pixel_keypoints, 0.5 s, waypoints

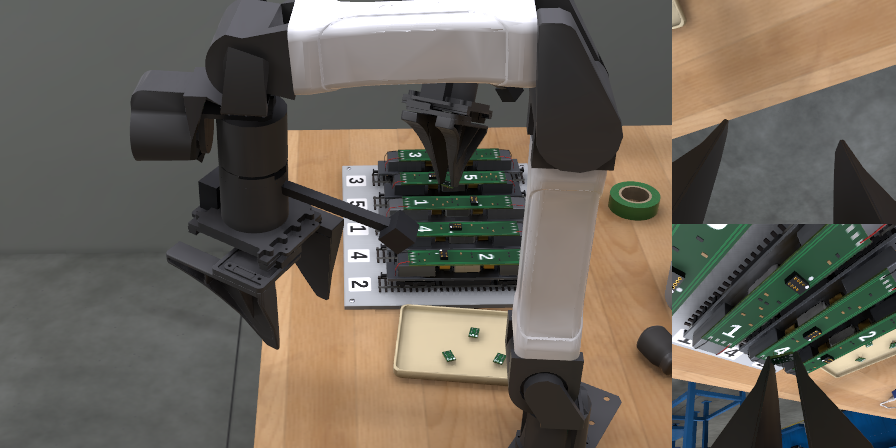R 134 -57 1272, -19 97 13, 85 23 -48, 15. L -33 77 949, -2 80 60, -54 50 -68, 75. Camera 1620, -1 -82 -57

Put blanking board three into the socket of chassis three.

R614214569608359558632356568 L461465500430675500491586500
